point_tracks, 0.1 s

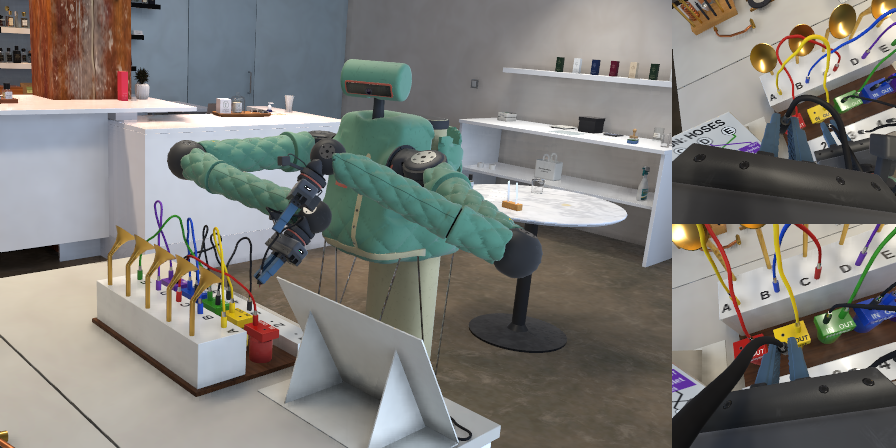R -187 132 1836, -64 73 -24, -59 -25 77, 13. L -136 7 1725, -57 81 -15, -19 5 98, 12. Base. Camera 780, 6 -97 -25
0: (291.6, 240.4, 1.865)
1: (263.8, 277.6, 1.823)
2: (257.2, 273.6, 1.848)
10: (306.5, 185.1, 1.743)
11: (276.7, 226.2, 1.741)
12: (278.2, 225.5, 1.709)
base: (0.000, 0.000, 0.000)

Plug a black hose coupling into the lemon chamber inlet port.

0: (285.0, 250.4, 1.845)
1: (255.3, 287.5, 1.811)
2: (251.6, 285.0, 1.827)
10: (299.7, 200.5, 1.731)
11: (269.6, 241.5, 1.720)
12: (270.6, 241.1, 1.700)
